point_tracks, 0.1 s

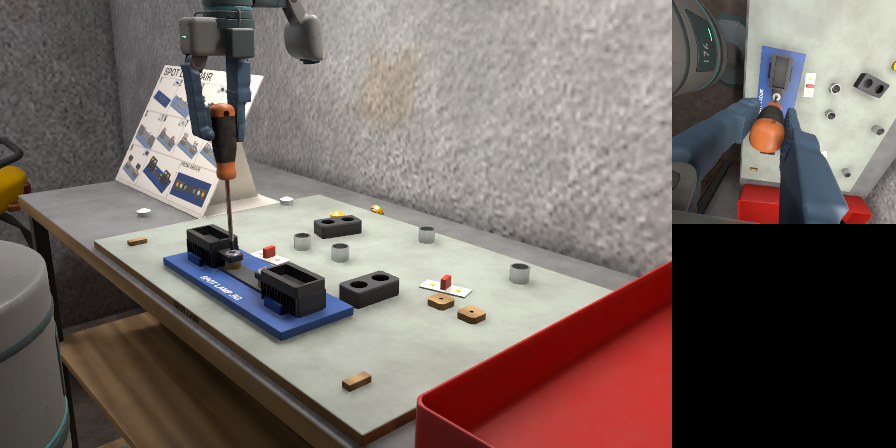R -141 -125 860, -1 96 30, 84 -15 52, 31. Base. Camera 362, 0 -95 -30
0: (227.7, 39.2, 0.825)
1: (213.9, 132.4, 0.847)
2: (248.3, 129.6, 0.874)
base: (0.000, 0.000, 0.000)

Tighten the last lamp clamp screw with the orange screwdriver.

0: (230.1, 40.1, 0.824)
1: (219.2, 132.8, 0.853)
2: (249.2, 131.0, 0.867)
